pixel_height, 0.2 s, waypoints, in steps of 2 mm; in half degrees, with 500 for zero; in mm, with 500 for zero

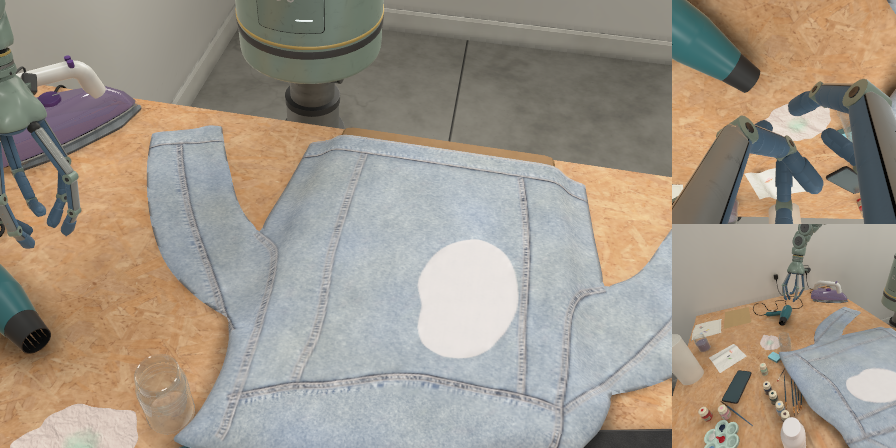R -385 652 608, 9 94 -32, 59 -30 -75, 64, tips 0 36 153, 15 -5 192, 23 32 191, -23 32 191, -15 -5 192. Camera 1603, 0 73 68, 100 0 0

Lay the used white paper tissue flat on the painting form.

R042249470492518496501t500501498i500500500m500500500r499501501l500500500
